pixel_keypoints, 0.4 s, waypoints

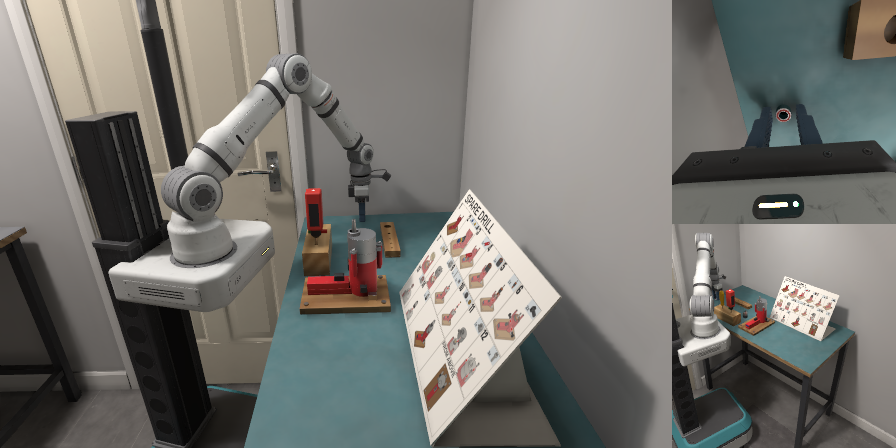R 92 -27 1433, 5 92 40, -3 40 -92, 30. Camera 564, -5 -92 -39

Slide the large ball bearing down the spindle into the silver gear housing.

R524436498525483493525488504
